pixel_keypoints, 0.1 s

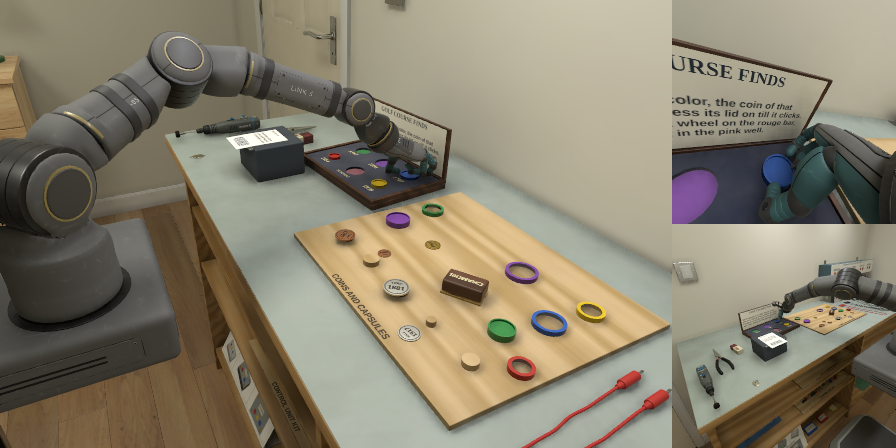R 154 -101 1044, 9 58 81, 98 10 -18, 26, tips 14 13 91, 13 65 92, 5 37 62. Base. Camera 456, 0 -87 -50

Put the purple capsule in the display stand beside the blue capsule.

R574358493561419494585422493t499498500i500503500m500500500 B500500500
